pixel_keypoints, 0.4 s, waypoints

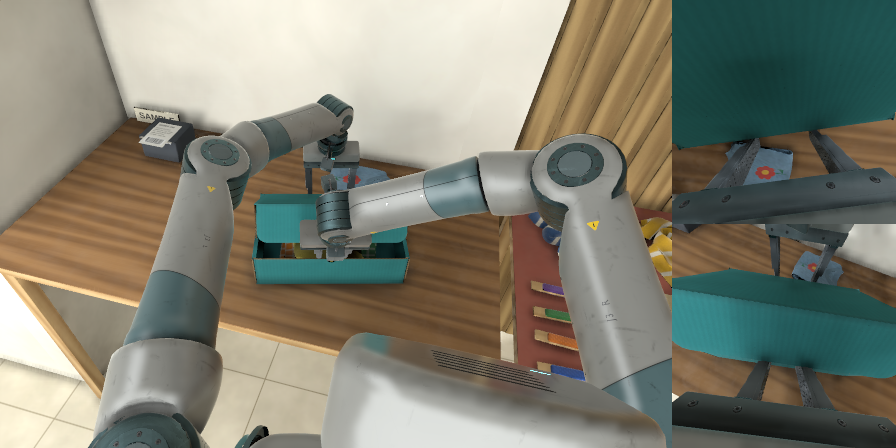R -9 60 964, -5 28 96, 100 0 6, 44. L -16 -81 1158, -4 58 81, -100 0 -5, 90. Base. Camera 840, 3 -71 -70

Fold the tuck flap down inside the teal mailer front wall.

R498511507480539503510539503 L494404500472452500514452500 B500500500
